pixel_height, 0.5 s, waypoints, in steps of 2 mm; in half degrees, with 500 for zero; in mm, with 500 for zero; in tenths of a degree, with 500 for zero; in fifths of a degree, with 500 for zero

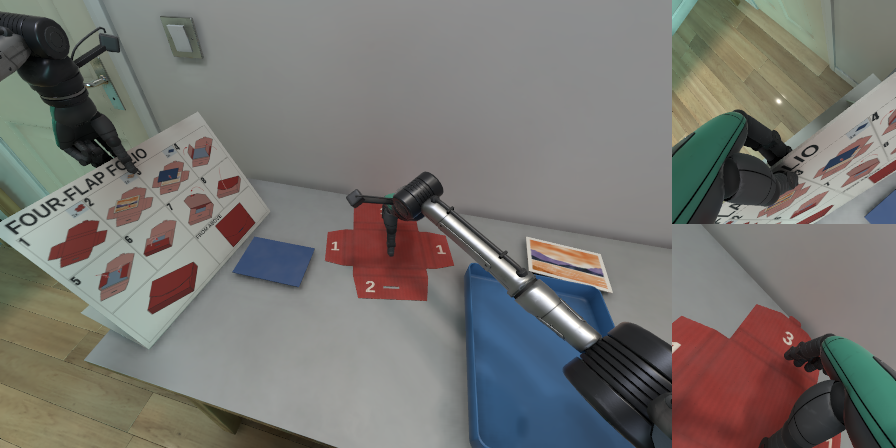R 121 500 488, 0 100 1, 5 -1 100, 96, tips 15 -12 123, 21 106 124, 4 106 125, -13 107 122, -28 104 102. L -398 315 482, 46 87 -20, 77 -50 -41, 0, tips 15 -41 125, 23 -54 125, 7 -53 125, -10 -43 56, -22 -41 51. Base. Head 4 38. Camera 1318, -1 70 72, 100 1 0

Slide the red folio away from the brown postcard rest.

R385246384499500500500t500500500i500500500m500500500r500500500l500500500 L127166502500500500504t500504500i500497500m500497500r500501500l500500500 B500500500
